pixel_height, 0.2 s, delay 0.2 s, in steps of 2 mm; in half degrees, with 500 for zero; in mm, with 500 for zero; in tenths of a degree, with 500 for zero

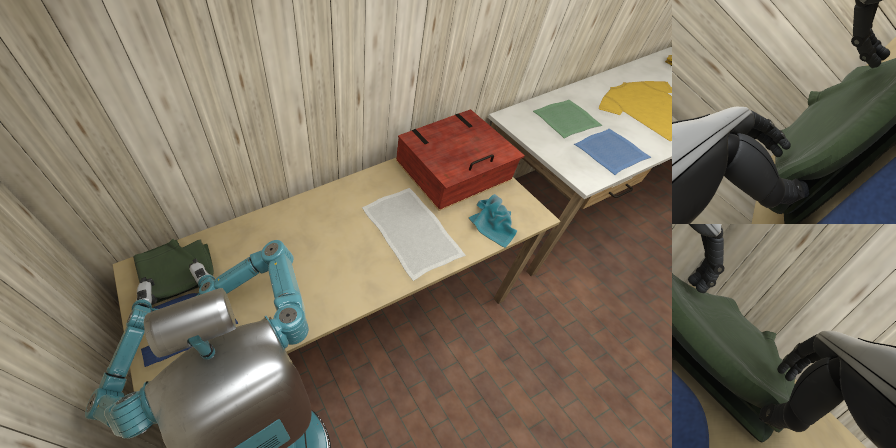R -618 1434 881, -26 87 41, -47 -49 74, 48, tips 15 15 124, 21 78 125, 4 77 125. L -791 1432 804, -17 88 45, 30 48 -82, 47, tips 15 -15 124, 21 -78 125, 4 -78 125. Base. Camera 2299, -3 78 62, 100 4 0

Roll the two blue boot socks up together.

R198273434499500499499t500500500i500500501m500501500 L152291434500500500499t500500500i500500500m500500500 B500500500
